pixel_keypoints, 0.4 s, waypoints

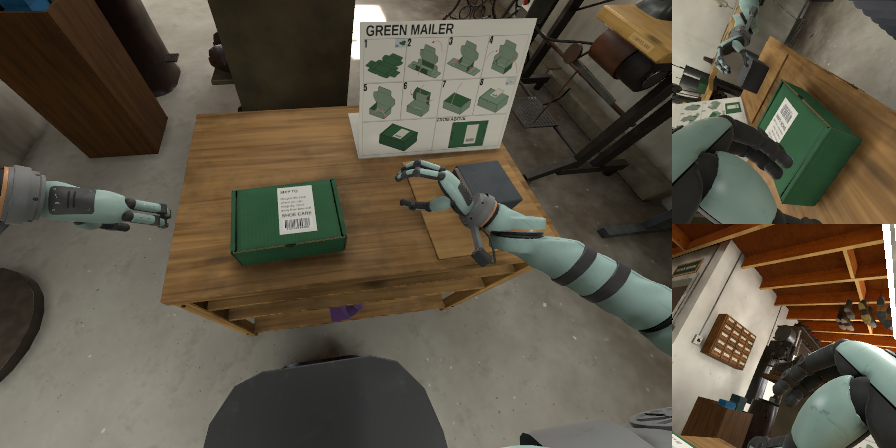R 124 -62 469, -88 0 47, -24 -86 -45, 37, tips 12 15 104, 18 64 105, 3 65 105. L -305 0 404, -3 24 97, -99 15 -7, 46, tips 12 -10 104, 17 -69 105, 4 -69 106. Base. Head -8 46. Camera 537, 4 -49 -87

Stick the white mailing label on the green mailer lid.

R641441501568471503565424498t500500500i500500500m500500500 L229460500281504499327494500t500500500i500500500m500500500 B500500500 E501500
